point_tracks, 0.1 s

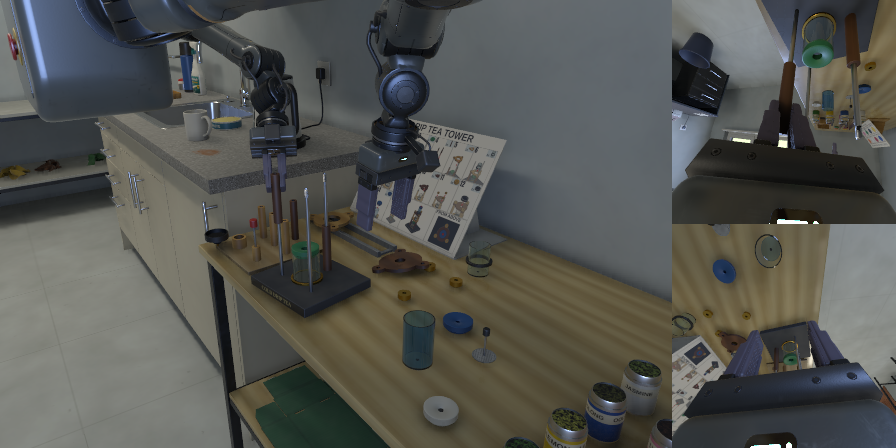R 75 -14 842, -8 86 50, -79 25 -56, 64. L -122 -80 1060, 9 94 -34, 99 -6 9, 17. Base. Camera 1312, -2 -93 -38
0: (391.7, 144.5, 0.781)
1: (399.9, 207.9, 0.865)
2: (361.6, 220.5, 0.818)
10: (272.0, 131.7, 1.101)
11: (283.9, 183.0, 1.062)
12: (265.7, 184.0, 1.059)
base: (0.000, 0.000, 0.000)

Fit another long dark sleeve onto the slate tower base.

0: (391.5, 144.2, 0.781)
1: (399.8, 207.7, 0.865)
2: (361.5, 220.2, 0.818)
10: (272.6, 145.7, 1.112)
11: (282.9, 197.1, 1.073)
12: (268.4, 198.0, 1.071)
